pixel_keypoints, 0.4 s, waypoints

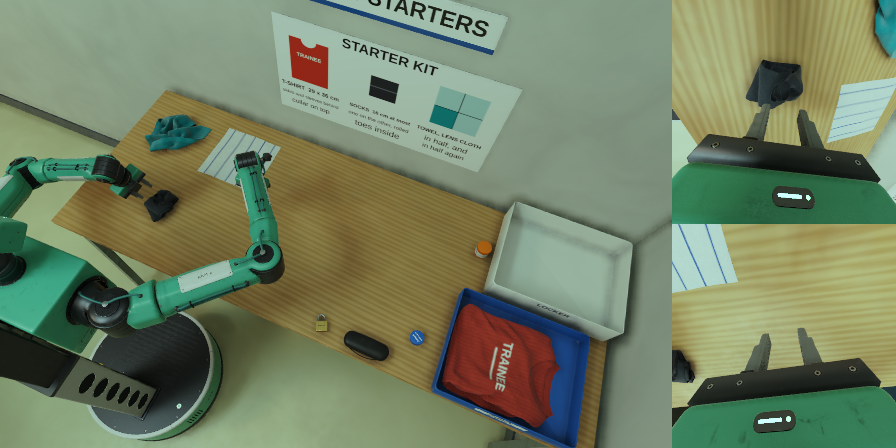R -292 -100 1565, -3 47 88, 92 36 -16, 40. L -707 -124 1569, 15 25 96, 58 -81 12, 41. Base. Camera 2303, 3 -48 -88

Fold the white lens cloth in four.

R417431504415454503429462503 L290431502316438502305458501 B557431490
